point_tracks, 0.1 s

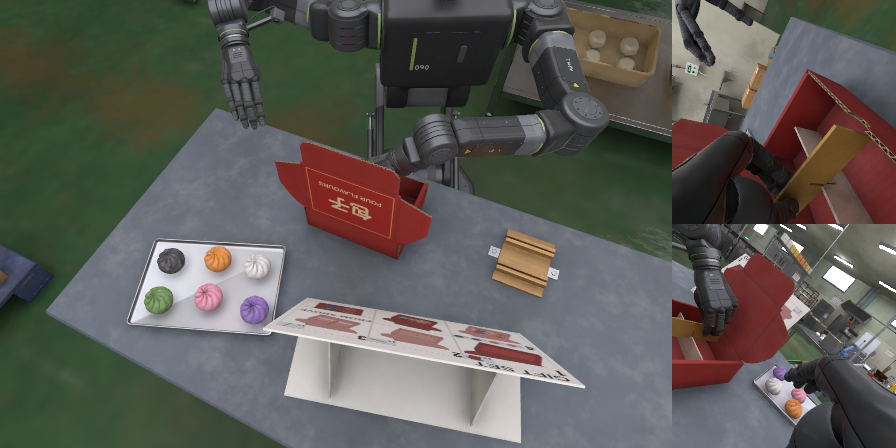R -171 -244 966, 14 82 56, 18 54 -82, 96, tips 15 -12 123, 21 106 124, 4 106 125, -13 107 122, -28 104 102. L 52 -42 937, -19 79 58, 91 37 -21, 0, tips 15 -38 124, 24 -50 125, 6 -51 125, -11 -42 56, -22 -42 51. Base. Camera 857, -5 -52 -85
0: (243.0, 54.5, 0.899)
1: (256.0, 102.8, 1.014)
2: (257.7, 120.3, 0.918)
3: (0.015, -0.012, 0.123)
4: (0.021, 0.106, 0.124)
5: (0.004, 0.106, 0.125)
6: (-0.013, 0.107, 0.122)
7: (-0.028, 0.104, 0.102)
10: (372.7, 153.1, 0.868)
11: (363.7, 205.0, 0.935)
12: (355.0, 201.6, 0.940)
13: (0.015, -0.038, 0.124)
14: (0.024, -0.050, 0.125)
15: (0.006, -0.051, 0.125)
16: (-0.011, -0.042, 0.056)
17: (-0.022, -0.042, 0.051)
base: (0.000, 0.000, 0.000)

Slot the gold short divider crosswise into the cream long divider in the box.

0: (243.0, 54.4, 0.899)
1: (256.0, 102.8, 1.014)
2: (257.7, 120.2, 0.918)
10: (372.3, 158.6, 0.883)
11: (363.4, 209.2, 0.950)
12: (354.9, 205.9, 0.954)
13: (0.016, -0.054, 0.118)
14: (0.021, -0.042, 0.122)
15: (0.006, -0.045, 0.121)
16: (-0.011, -0.043, 0.056)
17: (-0.021, -0.041, 0.051)
